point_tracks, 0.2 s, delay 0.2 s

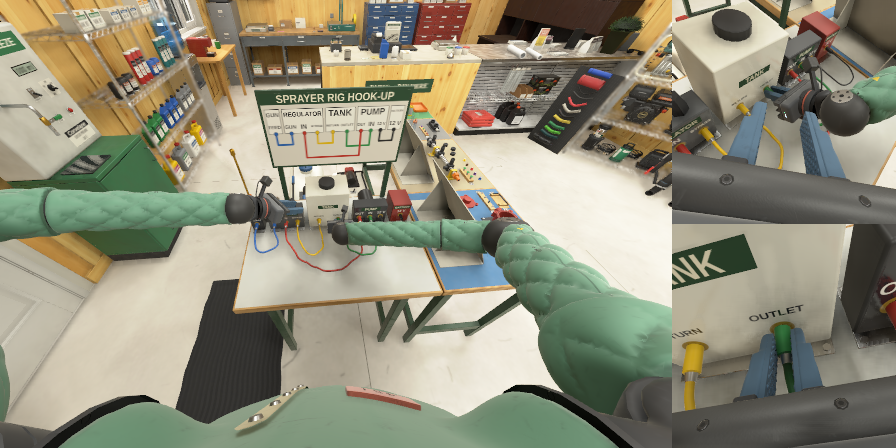R 11 -13 1054, -7 -24 97, 100 -7 6, 15. L -139 -59 779, 64 -8 76, 66 56 -50, 34. Base. Head -1 48. Camera 835, 0 -66 -75
0: (339.8, 226.7, 0.938)
1: (333.7, 220.4, 1.053)
2: (341.0, 219.9, 1.055)
10: (264.8, 206.9, 0.687)
11: (299.7, 210.2, 0.765)
12: (290.8, 202.2, 0.792)
base: (0.000, 0.000, 0.000)
head: (-0.023, 0.837)

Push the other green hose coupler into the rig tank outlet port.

0: (339.7, 226.8, 0.937)
1: (331.6, 220.6, 1.052)
2: (343.0, 219.8, 1.055)
10: (264.9, 207.1, 0.686)
11: (299.8, 210.3, 0.765)
12: (290.9, 202.3, 0.791)
